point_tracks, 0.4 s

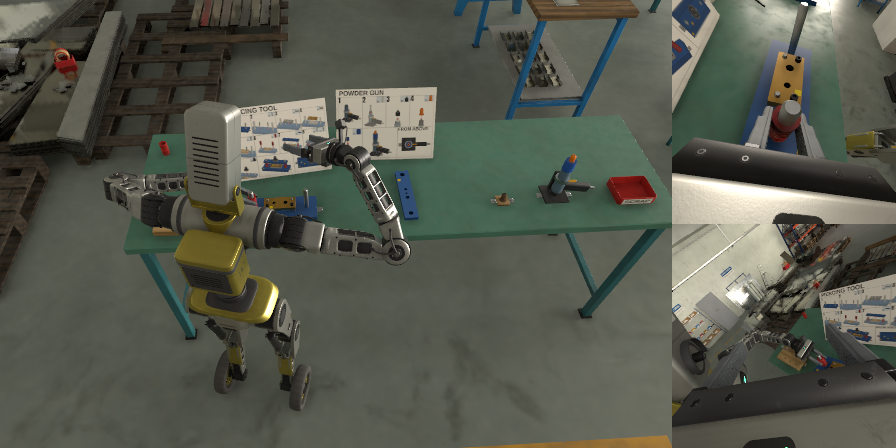R -108 -246 1480, -80 -31 51, 59 -35 73, 110. L -322 -94 1897, 81 33 49, 6 78 -62, 31. Base. Camera 1518, -1 -61 -79
0: (331.0, 151.3, 1.420)
1: (285.1, 147.0, 1.433)
2: (312.7, 137.2, 1.528)
10: (223.8, 187.6, 1.839)
11: (251.8, 203.8, 1.881)
12: (252.5, 193.8, 1.913)
base: (0.000, 0.000, 0.000)

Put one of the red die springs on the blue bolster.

0: (331.1, 151.4, 1.420)
1: (285.2, 147.1, 1.433)
2: (312.8, 137.3, 1.528)
10: (224.6, 190.6, 1.852)
11: (252.5, 205.6, 1.897)
12: (253.0, 197.6, 1.923)
